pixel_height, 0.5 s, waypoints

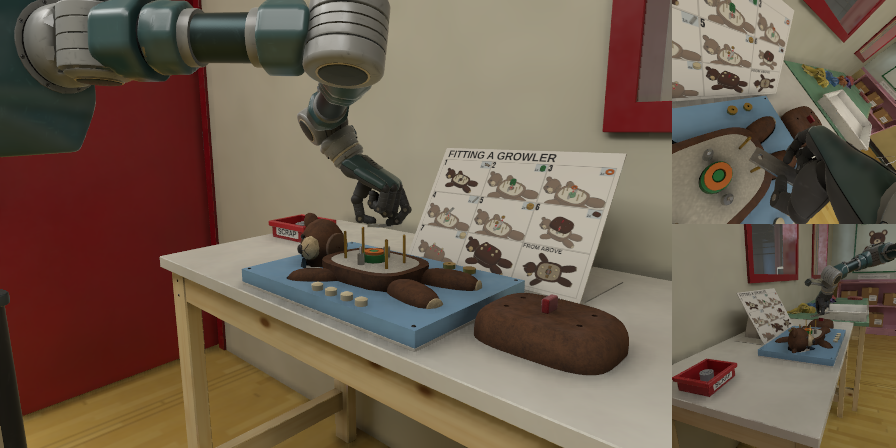R 77 197 913, -1 100 -1, 95 1 -32, 9, tips 18 30 107, 18 62 108, 6 45 62, -10 43 56, -22 42 51. Base. Camera 308, 0 20 98, 100 2 0

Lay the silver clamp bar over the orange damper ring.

R373234082499557498491t500509496i501490495m500499501r500500500l501500500 B500500500
